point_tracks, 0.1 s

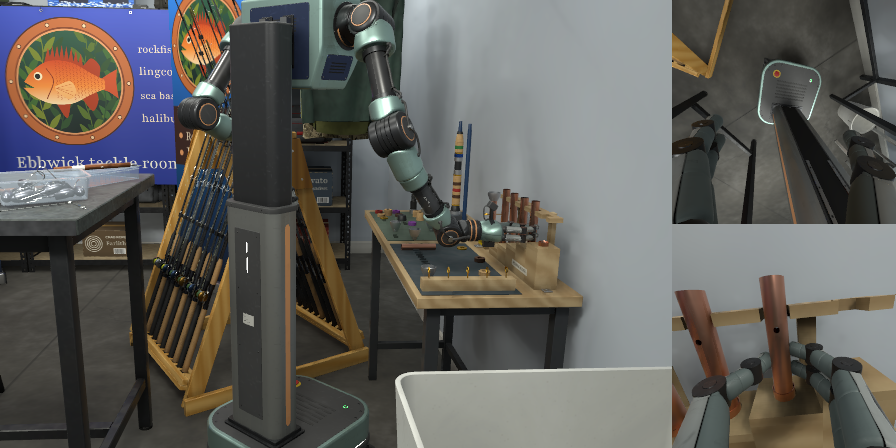R 536 17 1589, 100 -1 6, 6 27 -96, 15, tips 0 -20 144, 12 12 146, -12 12 146. L -197 -65 1985, 8 100 2, 85 -6 -53, 126, tips 0 75 145, 12 -74 147, -12 -74 147. Base. Camera 496, 1 -97 -22
0: (487.3, 229.5, 1.582)
1: (527.9, 227.4, 1.606)
2: (532.8, 231.0, 1.572)
3: (0.000, -0.020, 0.144)
4: (0.012, 0.012, 0.146)
5: (-0.012, 0.012, 0.146)
10: (274.6, 169.0, 1.983)
11: (294.8, 202.3, 1.946)
12: (260.8, 205.5, 2.023)
13: (0.000, 0.075, 0.145)
14: (0.012, -0.074, 0.147)
15: (-0.012, -0.074, 0.147)
base: (0.000, 0.000, 0.000)

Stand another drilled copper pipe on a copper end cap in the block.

0: (486.9, 230.9, 1.583)
1: (528.5, 229.6, 1.600)
2: (531.2, 231.6, 1.581)
3: (0.000, 0.006, 0.132)
4: (0.012, -0.010, 0.135)
5: (-0.012, -0.009, 0.135)
10: (274.6, 169.0, 1.983)
11: (294.8, 202.3, 1.947)
12: (260.8, 205.5, 2.023)
